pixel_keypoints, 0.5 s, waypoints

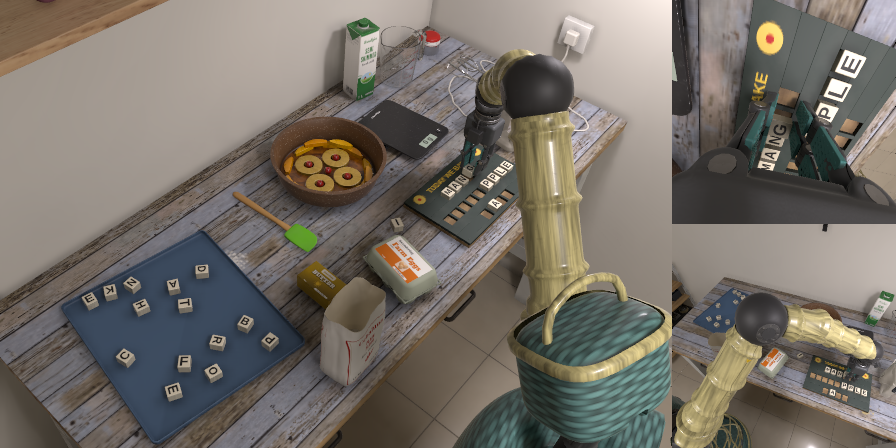R 358 -159 1740, -5 68 73, 75 51 -42, 27. Base. Camera 1217, 4 -67 -74

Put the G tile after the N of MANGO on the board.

R645357505633408502639414508 B500500500
